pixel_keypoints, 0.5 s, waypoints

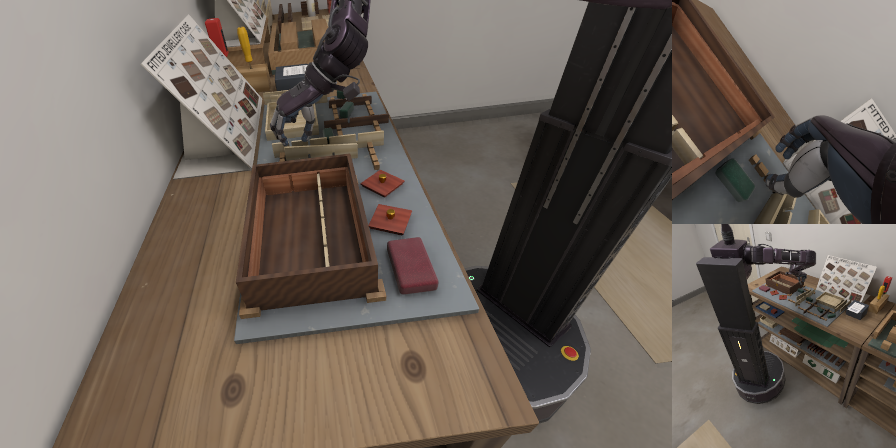R -86 -180 720, -8 66 75, -96 15 -25, 29, tips 12 19 105, 20 60 105, 5 60 105, -8 33 55, -18 33 50. Base. Camera 1319, -7 -73 -68

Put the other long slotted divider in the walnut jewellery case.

R458287499469369499446372499t500499500i500501500m500500500r500500500l500500500 B486463515
